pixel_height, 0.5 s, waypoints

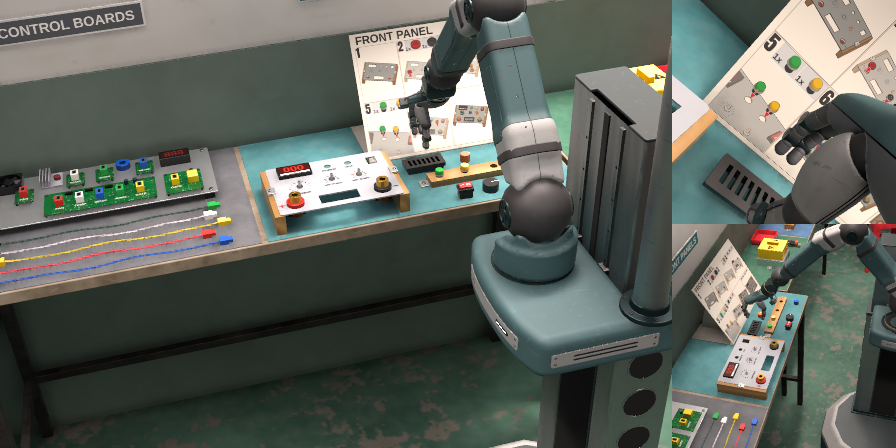R 128 1024 1852, 0 100 0, -22 0 98, 51, tips 15 14 124, 21 80 125, 4 80 125. Base. Camera 1117, -4 56 83, 100 6 0

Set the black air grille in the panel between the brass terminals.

R420135093500500500499t500500500i500500500m500500500 B477500500
